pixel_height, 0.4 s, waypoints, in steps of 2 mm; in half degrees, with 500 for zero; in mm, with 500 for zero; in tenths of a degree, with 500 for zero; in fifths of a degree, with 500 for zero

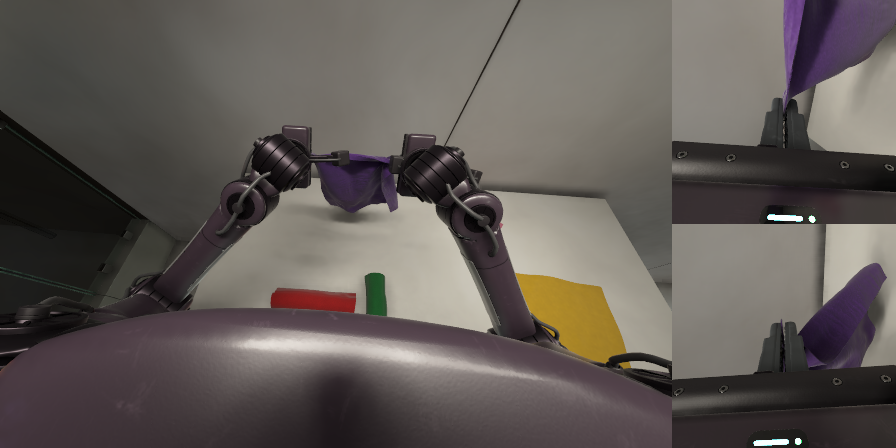R 155 387 389, 6 63 77, -5 78 -63, 2. L -68 385 409, 6 63 77, -5 77 -63, 2. Base. Head 5 60. Camera 1639, 0 87 50, 100 0 0

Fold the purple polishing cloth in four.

R406153639508500499498 L304146639508500500498 E501500
